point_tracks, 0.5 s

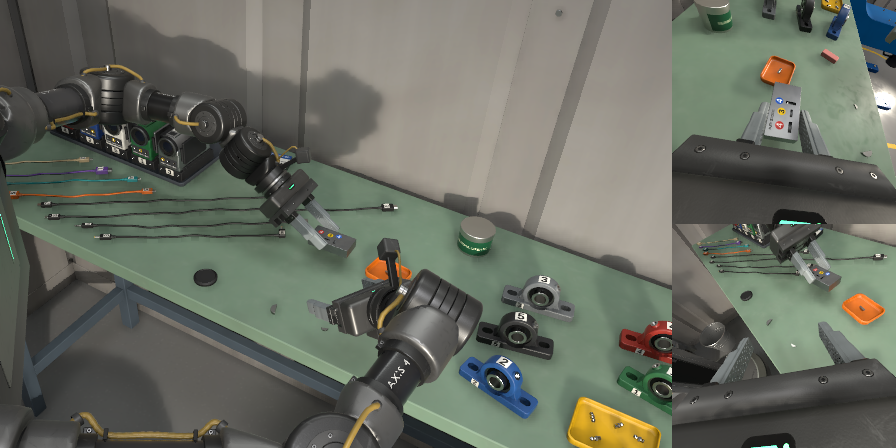R 9 111 1061, -49 -5 87, 84 -28 46, 90. L -19 20 1270, 70 71 9, -45 53 -72, 40. Camera 1728, 7 -78 -62
0: (384.2, 307.3, 0.956)
1: (310.4, 307.1, 1.035)
2: (370.3, 283.4, 1.086)
10: (278.7, 187.0, 1.258)
11: (317.0, 242.7, 1.248)
12: (332.0, 225.0, 1.291)

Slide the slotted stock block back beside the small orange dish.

0: (384.2, 307.4, 0.956)
1: (310.4, 307.3, 1.036)
2: (370.2, 283.5, 1.086)
10: (283.7, 203.1, 1.284)
11: (328.9, 248.8, 1.295)
12: (332.7, 242.6, 1.310)
